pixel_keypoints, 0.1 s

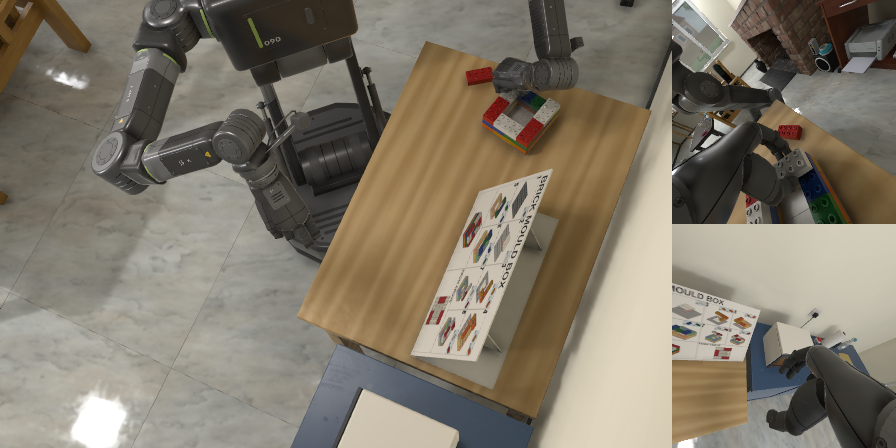R -64 -4 1466, 14 33 93, 51 78 -36, 54, tips 15 12 124, 23 81 125, 6 81 125, -10 40 66, -22 39 59. L 417 -321 1906, 12 34 93, 74 60 -31, 25, tips 16 -25 124, 24 -66 125, 8 -65 125, -10 -43 56, -22 -42 51. Base. Camera 1801, -15 -33 -93

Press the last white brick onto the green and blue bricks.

R451459500455474499473517501t500500500i500500500m500500500r500500500l500500500 L678258502679303503669292501t503466486i497517494m498517493r500500500l500500500 B500500500
